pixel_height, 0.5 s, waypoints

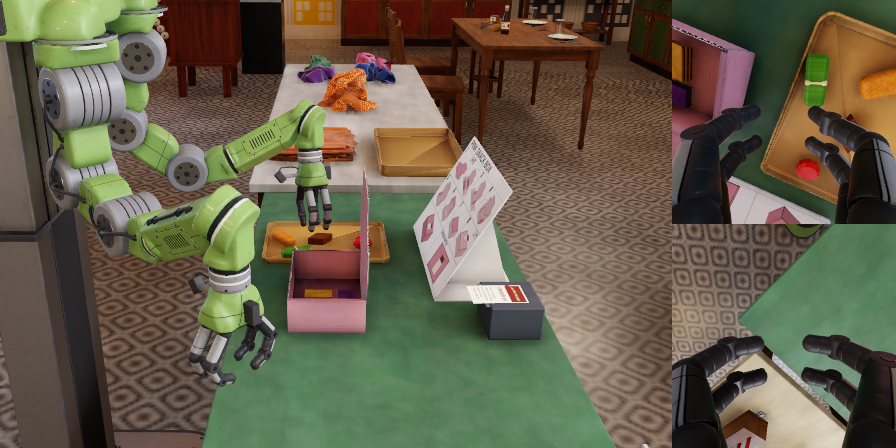R -148 637 935, 0 100 0, 65 0 76, 34, tips 18 -25 131, 18 25 130, -18 25 131, -18 -25 131. L -47 691 1653, 7 98 -18, -33 19 92, 47, tips 19 31 146, 18 -32 146, -18 -32 146, -18 32 146. Base. Camera 797, 0 39 92, 100 -1 0

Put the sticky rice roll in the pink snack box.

R234371160500500500499i500500500m500499500r500500500 L295224092499496500499t500500500i500500500m500500500r500500500 B500500500
